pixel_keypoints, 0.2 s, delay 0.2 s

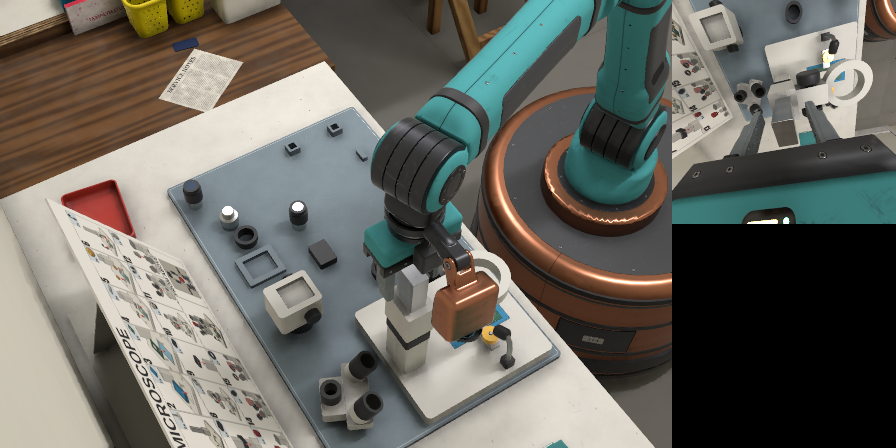R 93 69 1139, 2 59 81, 86 -42 29, 58. Camera 1183, -2 -59 -80

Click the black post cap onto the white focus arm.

R540422527
